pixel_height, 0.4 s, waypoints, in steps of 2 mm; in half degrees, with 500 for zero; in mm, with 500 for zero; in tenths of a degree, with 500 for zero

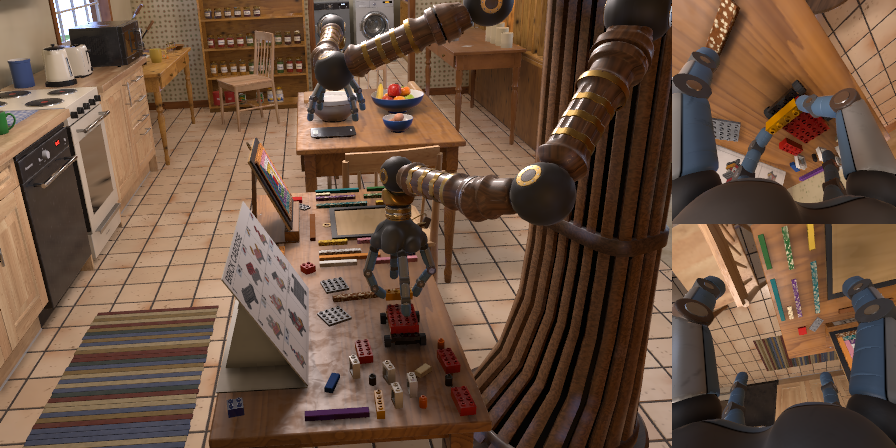R -18 523 2236, 0 100 0, -83 0 -56, 195, tips 0 -110 179, 109 0 179, 0 109 179, -109 0 179. L 120 755 1350, 0 99 -13, 100 1 3, 57, tips 0 37 178, 116 0 177, 0 -40 178, -116 0 177. Base. Camera 1598, -2 39 92, 100 4 0

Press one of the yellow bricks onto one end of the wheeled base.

R336110537t500500500i500500500m500500500r500500500 L399292417500500500485t500481491i501500499m500528487r500500500 B500500500
